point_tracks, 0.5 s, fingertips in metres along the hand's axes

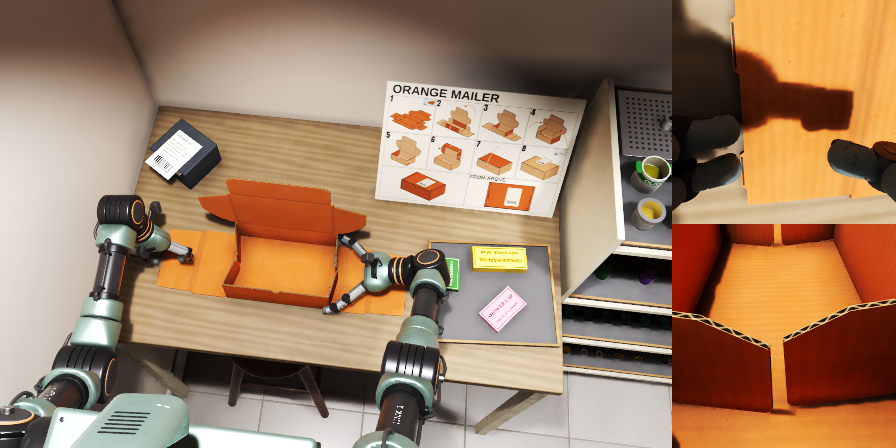R -11 109 1465, -90 5 43, 13 -91 39, 126, tips 0 -87 138, 12 84 140, -12 81 142. L -376 79 1482, 18 44 88, 97 7 -24, 45, tips 0 32 129, 12 -30 130, -12 -30 131. Base. Camera 1398, 0 -42 -91
0: (379.9, 270.6, 1.414)
1: (325.6, 302.8, 1.437)
2: (334.5, 241.6, 1.494)
3 thumb: (0.000, -0.087, 0.138)
4 index: (0.012, 0.084, 0.140)
5 middle: (-0.012, 0.081, 0.142)
10: (146.1, 235.7, 1.376)
11: (182.4, 259.1, 1.474)
12: (156.4, 256.7, 1.490)
13 thumb: (0.000, 0.032, 0.129)
14 index: (0.012, -0.030, 0.130)
15 middle: (-0.012, -0.030, 0.131)
base: (0.000, 0.000, 0.000)

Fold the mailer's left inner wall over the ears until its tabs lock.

0: (378.9, 272.0, 1.417)
1: (324.8, 304.4, 1.440)
2: (333.4, 243.2, 1.497)
3 thumb: (0.000, -0.074, 0.144)
4 index: (0.012, 0.079, 0.142)
5 middle: (-0.012, 0.064, 0.147)
10: (150.3, 239.6, 1.395)
11: (185.7, 262.3, 1.493)
12: (160.2, 260.0, 1.508)
13 thumb: (0.000, 0.031, 0.130)
